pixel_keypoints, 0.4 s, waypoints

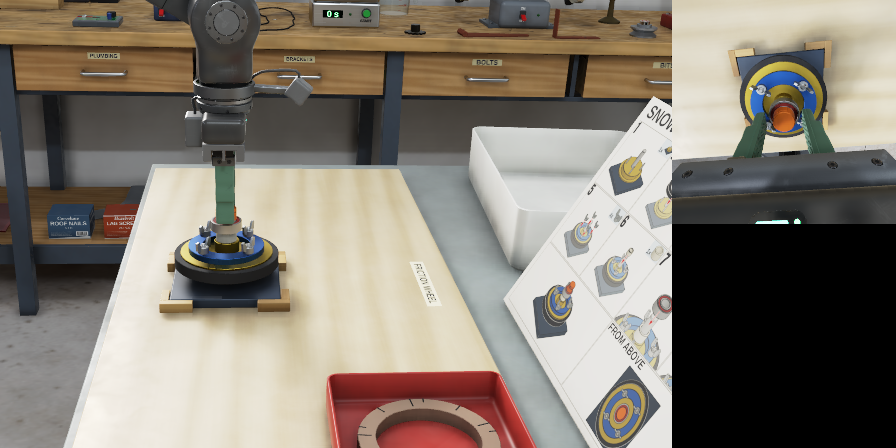R -132 -22 1078, -3 93 37, 9 37 -93, 40. Base. Camera 500, 4 -93 -37

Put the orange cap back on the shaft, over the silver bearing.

R388299492390434495388461490 B500500500
